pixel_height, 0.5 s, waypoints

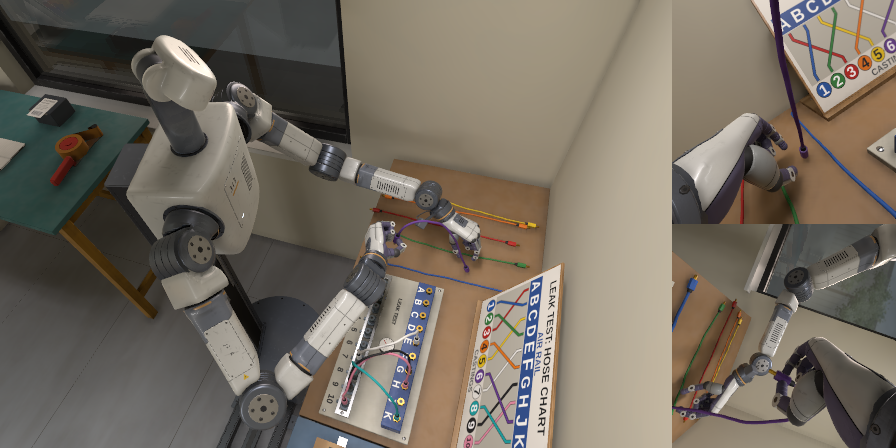R 87 945 636, 79 38 48, -51 -3 86, 2, tips 19 34 106, 18 57 108, 7 45 62, -10 43 56, -22 42 50. L 299 1166 701, 16 93 -32, -84 30 46, 16, tips 15 -25 124, 15 -68 125, 7 -44 75, -10 -40 66, -22 -39 60. Base. Camera 1203, -7 81 58, 100 8 0

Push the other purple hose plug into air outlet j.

R399235257500500500498t501512495i502488493m500500500r500500500l500500500 L465265022500500500500t500500500i500500500m500501499r500500500l500500500 B500500500
